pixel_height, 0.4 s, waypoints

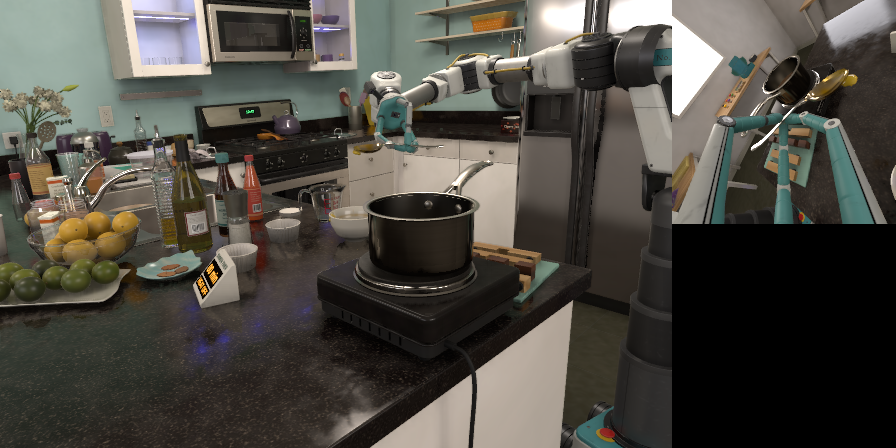R 138 132 1005, 5 39 -92, -30 88 36, 0, tips 0 -8 198, 3 2 199, -4 2 199. Base. Camera 371, -2 28 96, 100 5 0

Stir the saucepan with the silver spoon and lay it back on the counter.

R427139263501487497518t500514494i478487489m521489490 B500500500
